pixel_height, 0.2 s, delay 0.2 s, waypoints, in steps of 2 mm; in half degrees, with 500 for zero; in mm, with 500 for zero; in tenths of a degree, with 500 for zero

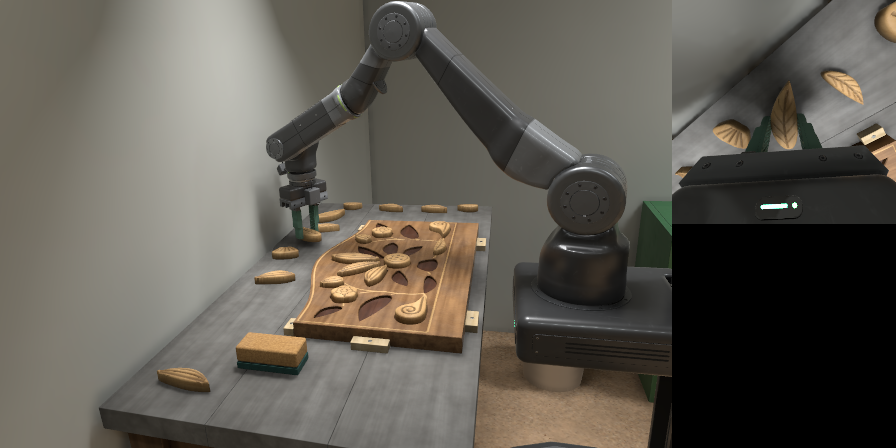R -100 425 1227, 0 100 0, 75 0 66, 36. Base. Camera 1259, -2 32 95, 100 7 0

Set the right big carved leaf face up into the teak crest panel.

R342214437500529500491 B500500500
